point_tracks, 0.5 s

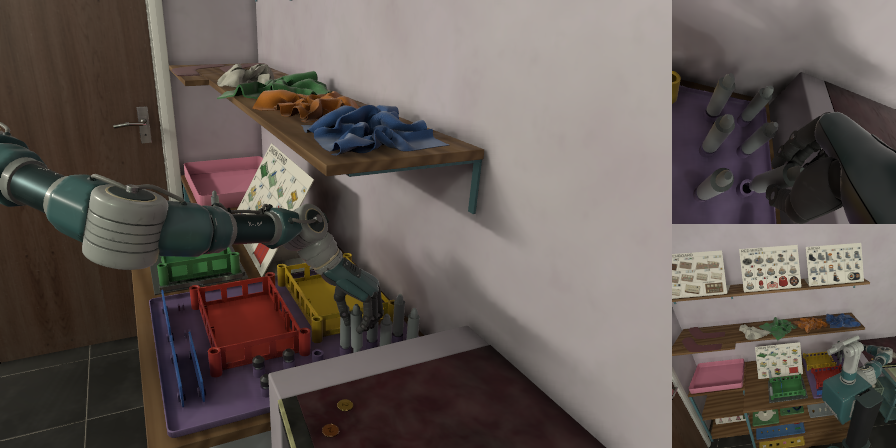R 43 186 1007, -1 92 39, 99 6 -12, 16, tips 15 28 124, 22 59 126, 4 59 125, -13 53 121, -28 55 109. Base. Camera 679, 1 -92 -38
0: (358.6, 264.1, 0.959)
1: (347.8, 318.4, 1.009)
2: (366.2, 320.0, 1.004)
3: (0.015, 0.028, 0.124)
4: (0.022, 0.059, 0.126)
5: (0.004, 0.059, 0.125)
6: (-0.013, 0.053, 0.121)
7: (-0.028, 0.055, 0.109)
base: (0.000, 0.000, 0.000)

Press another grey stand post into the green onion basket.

0: (359.0, 260.4, 0.956)
1: (351.8, 315.4, 1.005)
2: (362.7, 316.4, 1.002)
3: (0.015, 0.040, 0.121)
4: (0.021, 0.050, 0.123)
5: (0.004, 0.055, 0.124)
6: (-0.013, 0.052, 0.121)
